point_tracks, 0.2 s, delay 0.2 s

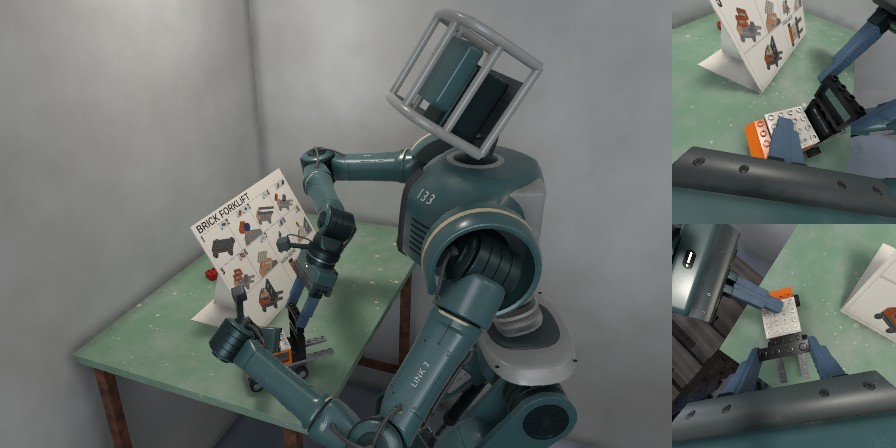R -82 185 1170, -40 89 23, -36 -39 85, 63. L -150 234 1157, 13 17 98, 99 4 -14, 0. Base. Camera 802, -3 -90 -43
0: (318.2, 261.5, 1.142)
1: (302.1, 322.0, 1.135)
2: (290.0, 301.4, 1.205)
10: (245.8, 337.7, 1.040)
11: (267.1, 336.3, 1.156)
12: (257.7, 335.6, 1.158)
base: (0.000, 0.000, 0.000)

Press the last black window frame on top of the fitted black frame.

0: (317.8, 263.1, 1.144)
1: (301.0, 322.4, 1.141)
2: (290.3, 304.1, 1.203)
10: (245.9, 338.3, 1.041)
11: (267.2, 337.0, 1.157)
12: (257.8, 336.4, 1.159)
